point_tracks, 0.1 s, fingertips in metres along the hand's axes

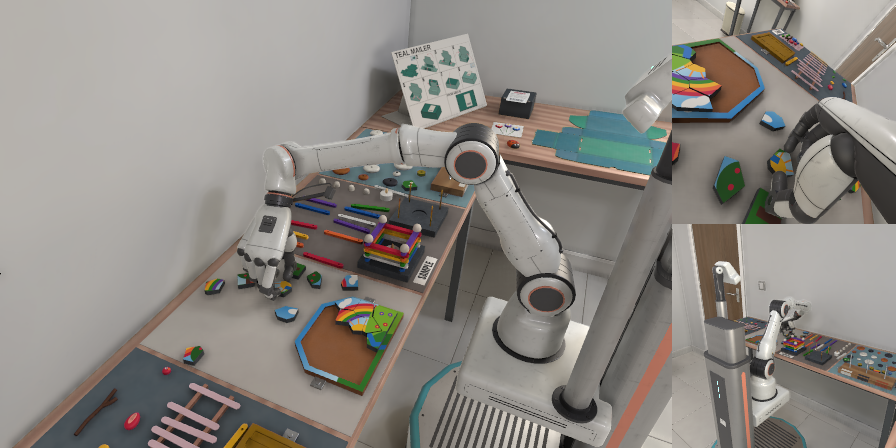R -127 151 1152, 6 85 52, -35 51 -79, 19, tips 24 37 155, 24 94 156, 9 61 100, -14 57 90, -30 56 81. Camera 787, -1 -82 -57
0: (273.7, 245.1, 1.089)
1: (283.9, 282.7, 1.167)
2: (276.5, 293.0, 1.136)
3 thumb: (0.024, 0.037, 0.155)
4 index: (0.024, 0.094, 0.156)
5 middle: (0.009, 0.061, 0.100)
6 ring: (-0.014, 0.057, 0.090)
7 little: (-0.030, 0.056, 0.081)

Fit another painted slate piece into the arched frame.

0: (273.7, 243.7, 1.087)
1: (282.5, 283.4, 1.159)
2: (277.9, 289.8, 1.140)
3 thumb: (0.025, 0.049, 0.151)
4 index: (0.026, 0.083, 0.152)
5 middle: (0.009, 0.061, 0.097)
6 ring: (-0.014, 0.057, 0.086)
7 little: (-0.029, 0.057, 0.078)
